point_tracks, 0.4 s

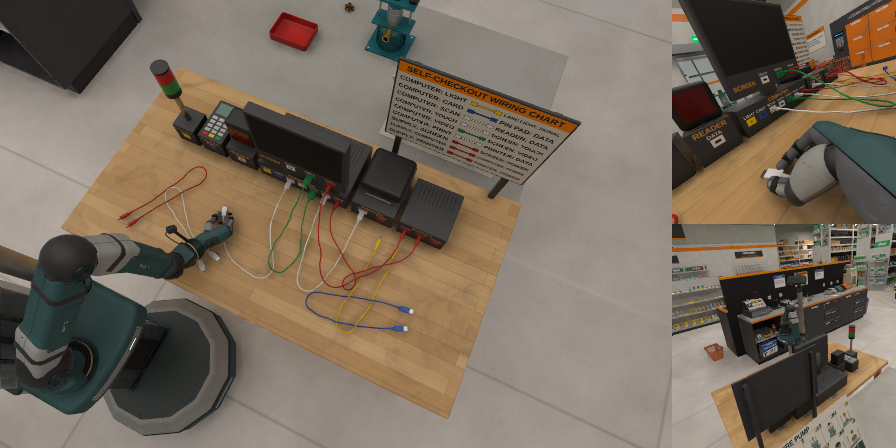R -357 -29 1320, -1 -66 76, 100 -2 0, 3, tips 17 34 123, 16 60 124, 7 44 64. Base. Camera 2088, 0 -35 -94
0: (214.6, 239.7, 1.230)
1: (218.9, 213.8, 1.320)
2: (226.1, 213.7, 1.320)
3: (0.017, 0.034, 0.123)
4: (0.016, 0.060, 0.124)
5: (0.007, 0.044, 0.064)
base: (0.000, 0.000, 0.000)

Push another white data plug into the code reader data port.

0: (215.6, 240.2, 1.204)
1: (221.4, 213.3, 1.294)
2: (227.8, 213.4, 1.293)
3: (0.016, 0.043, 0.120)
4: (0.017, 0.050, 0.121)
5: (0.007, 0.045, 0.063)
base: (0.000, 0.000, 0.001)
